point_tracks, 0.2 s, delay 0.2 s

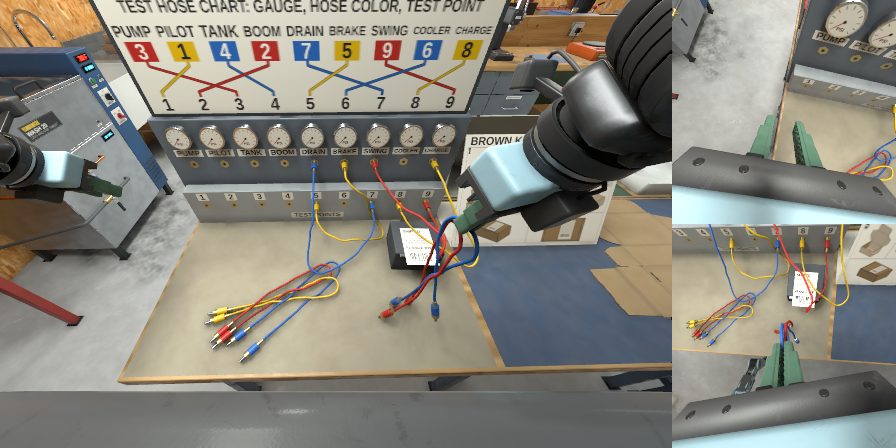R 167 -2 301, -10 42 90, 96 -21 20, 4. L -440 -64 456, -1 15 99, 100 1 1, 27. Base. Head 0 47. Camera 549, 0 -68 -73
0: (558.5, 157.6, 0.192)
1: (460.4, 223.2, 0.298)
2: (476.5, 219.3, 0.303)
10: (22.5, 165.0, 0.337)
11: (115.7, 189.5, 0.456)
12: (91.1, 189.4, 0.456)
base: (0.000, 0.000, 0.000)
head: (0.001, 0.819)

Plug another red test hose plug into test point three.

0: (640.0, 62.4, 0.142)
1: (486.9, 179.1, 0.250)
2: (503.0, 175.8, 0.254)
10: (22.8, 165.1, 0.338)
11: (115.9, 189.6, 0.457)
12: (91.2, 189.4, 0.456)
head: (0.000, 0.818)
